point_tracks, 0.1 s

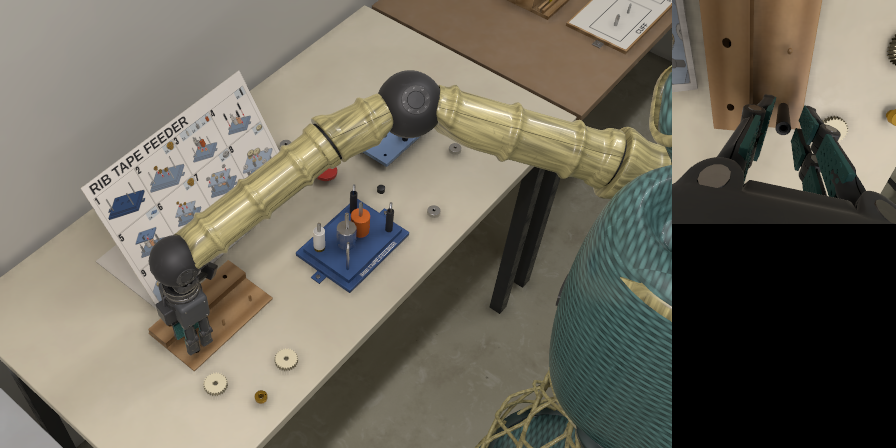R -270 207 1655, 0 63 78, 63 61 -49, 32. Base. Camera 1486, 0 -63 -78
0: (183.0, 297.2, 1.562)
1: (184.1, 324.0, 1.668)
2: (199.1, 342.3, 1.643)
base: (0.000, 0.000, 0.000)

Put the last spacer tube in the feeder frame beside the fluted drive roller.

0: (182.9, 297.2, 1.562)
1: (188.4, 329.4, 1.660)
2: (194.6, 336.8, 1.650)
